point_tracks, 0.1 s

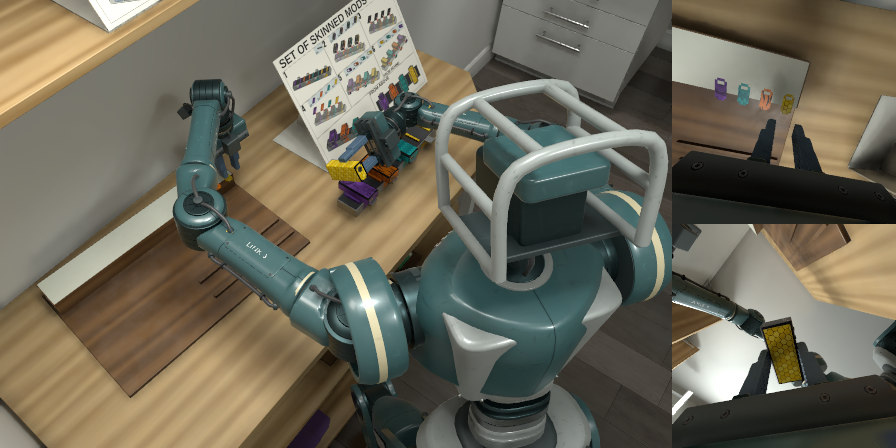R 29 -116 1200, -61 64 -46, 42 76 50, 37. L -238 -125 1323, 4 60 80, 68 -60 42, 24. Base. Camera 1876, -3 -60 -80
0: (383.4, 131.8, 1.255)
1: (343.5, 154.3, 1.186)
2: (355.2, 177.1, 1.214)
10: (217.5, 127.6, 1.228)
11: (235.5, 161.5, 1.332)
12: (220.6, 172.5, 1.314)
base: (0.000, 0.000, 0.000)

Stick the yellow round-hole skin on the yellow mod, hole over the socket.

0: (383.7, 131.8, 1.255)
1: (348.8, 162.1, 1.193)
2: (349.8, 169.2, 1.208)
10: (216.8, 133.0, 1.245)
11: (234.7, 165.5, 1.350)
12: (219.9, 176.5, 1.332)
